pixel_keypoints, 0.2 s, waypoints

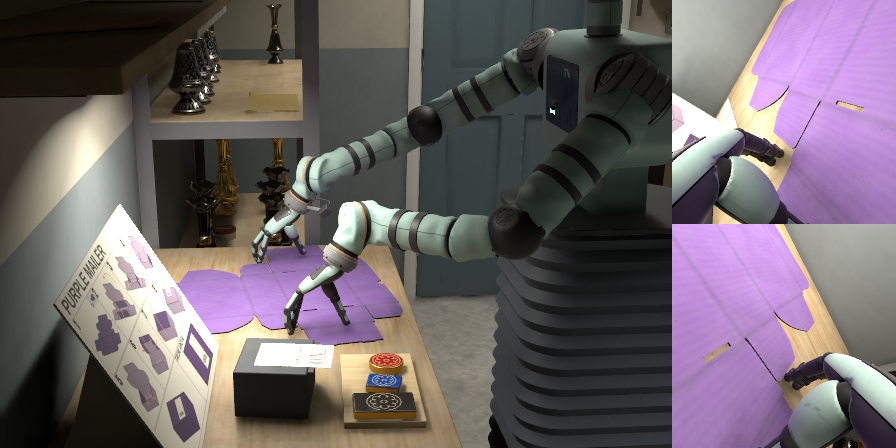R -123 69 1894, 6 87 48, -96 18 -19, 81, tips 13 -10 103, 18 89 104, 2 91 105. L -31 182 1538, 12 98 13, 99 -13 4, 81, tips 13 10 103, 18 -89 104, 2 -91 105. Base. Camera 1452, 0 -95 -30

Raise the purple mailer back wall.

R443476499470539499427553500t500500500i500499500m501498500 L478552503513641503460654504t500500500i500500500m502501501 B500500500
